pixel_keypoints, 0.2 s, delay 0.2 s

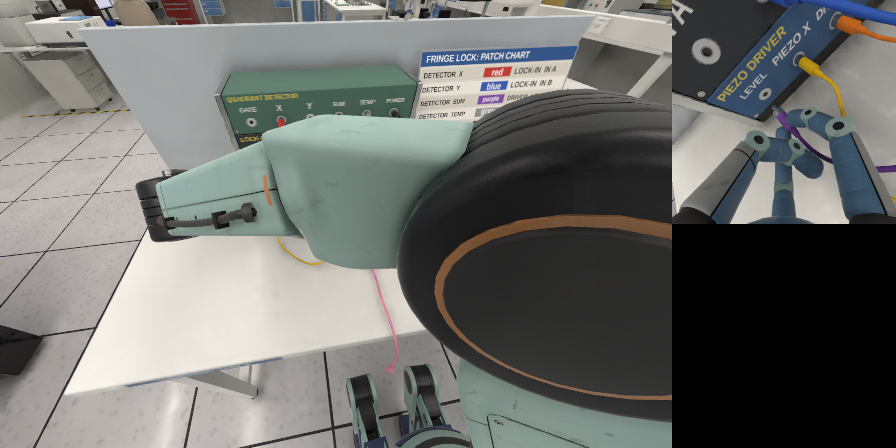R -169 -67 533, 13 -18 97, 38 92 12, 19, tips 0 28 103, 11 5 145, -11 6 145. Base. Head -9 49. Camera 1276, 0 -66 -75

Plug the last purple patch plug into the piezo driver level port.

R401457507427446507431460503t500500500i486500494m514499493 B500500500 E499500
